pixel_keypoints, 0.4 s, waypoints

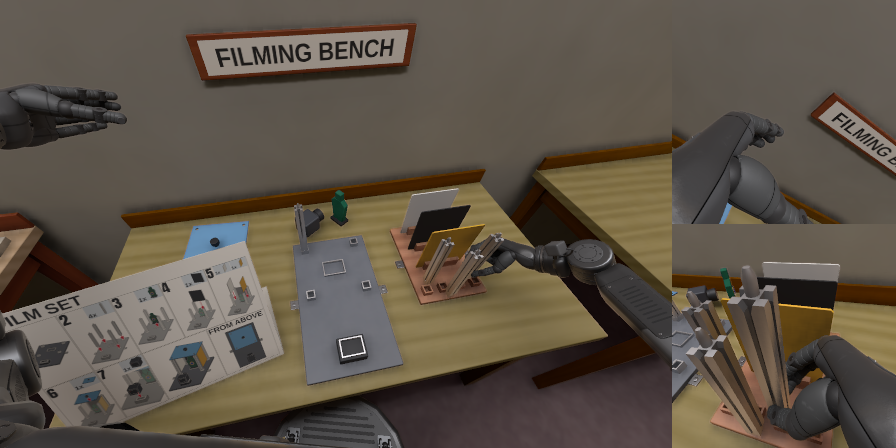R 347 109 674, -63 59 50, -18 -74 65, 16, tips 14 29 125, 24 59 126, 7 60 125, -9 40 58, -21 40 53. L -352 -183 416, 77 -19 61, 61 52 -61, 96, tips 15 12 123, 21 -106 124, 4 -106 125, -13 -107 122, -28 -104 102. Base. Head 4 49. Camera 690, 0 -66 -75

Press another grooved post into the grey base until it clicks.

R681519489638565497633554483t502514496i499492498m500495498r499502499l500501499 L160315500 B500500500
